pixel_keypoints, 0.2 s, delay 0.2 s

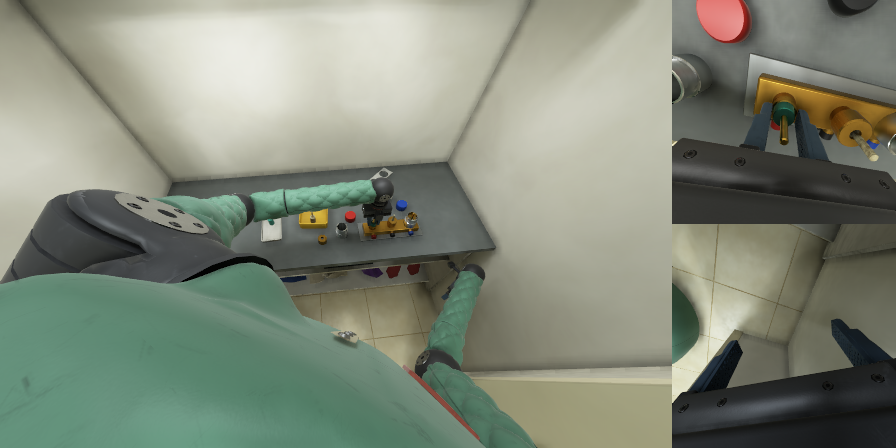R 572 326 1107, 1 56 83, 78 -52 35, 110. L 164 -7 977, 0 55 83, 99 -10 7, 30. Base. Head 34 55. Camera 1678, 0 -56 -83

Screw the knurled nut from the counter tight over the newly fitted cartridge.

R625584500 L540468492545493494528496491 B500500500
